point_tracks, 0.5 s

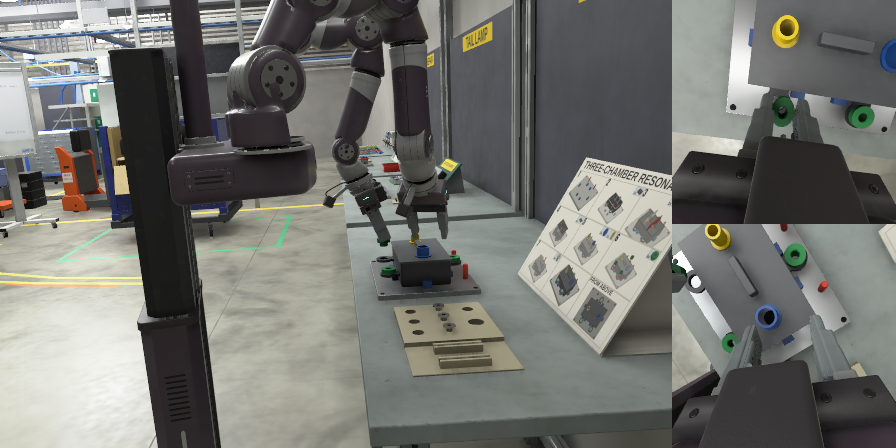R 202 14 1175, 24 74 63, 92 2 -38, 53. L 116 25 1328, 42 89 19, -1 21 -98, 23. Base. Camera 410, -7 -98 -21
0: (420.6, 186.1, 1.099)
1: (412.3, 229.2, 1.189)
2: (445.6, 230.0, 1.161)
10: (362.2, 189.2, 1.306)
11: (383.2, 235.5, 1.307)
12: (381.8, 231.4, 1.349)
base: (0.000, 0.000, 0.000)

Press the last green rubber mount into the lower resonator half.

0: (418.9, 192.3, 1.131)
1: (404.6, 233.2, 1.220)
2: (437.6, 232.7, 1.206)
10: (360.2, 198.1, 1.313)
11: (381.0, 243.9, 1.316)
12: (379.6, 240.0, 1.355)
base: (0.000, 0.000, 0.001)
